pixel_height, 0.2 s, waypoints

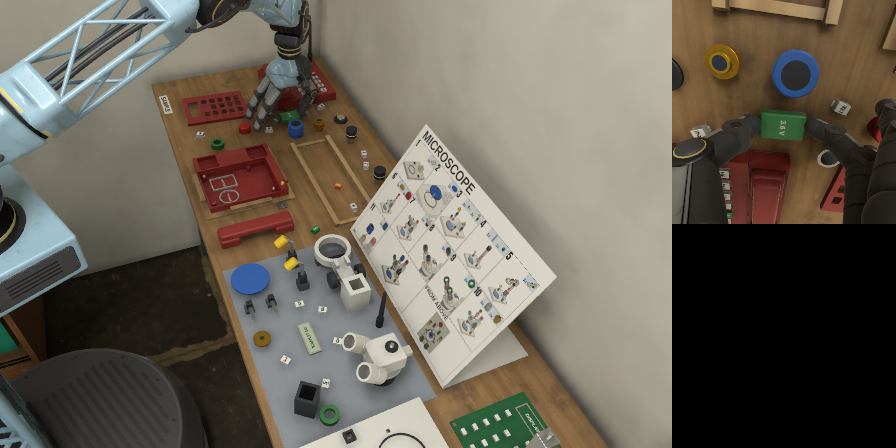R -84 902 1277, -1 100 -1, -89 -1 -45, 50, tips 0 -39 176, 30 106 171, 0 34 178, -30 106 171. Base. Camera 933, 4 72 69, 100 -5 0

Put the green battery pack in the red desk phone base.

R286103064500514500486t500505499i500495503m500493498r500495503 B500500500
